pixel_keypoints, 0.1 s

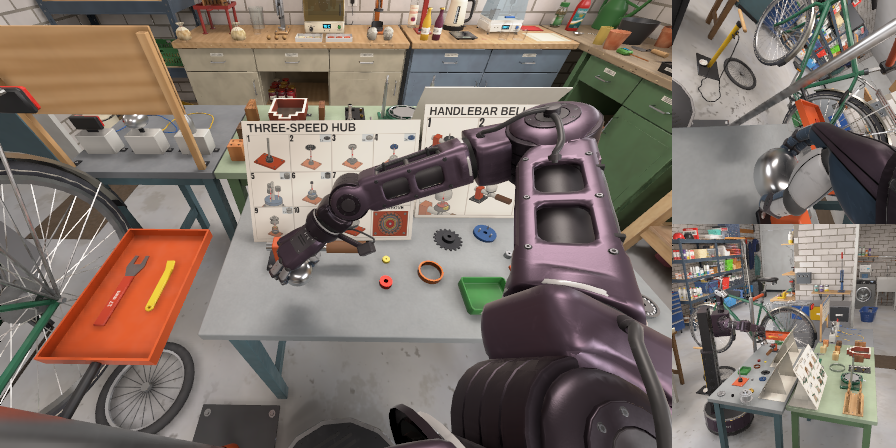R -77 94 530, -14 51 85, -84 39 -38, 51, tips 13 7 104, 20 71 105, 5 70 105, -9 36 47, -18 35 43. Base. Head -27 47. Camera 552, 0 -68 -73

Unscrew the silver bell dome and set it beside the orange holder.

R461538560476574530450588551t501519498i499490499m500492498r500500500l500500500 B500500500
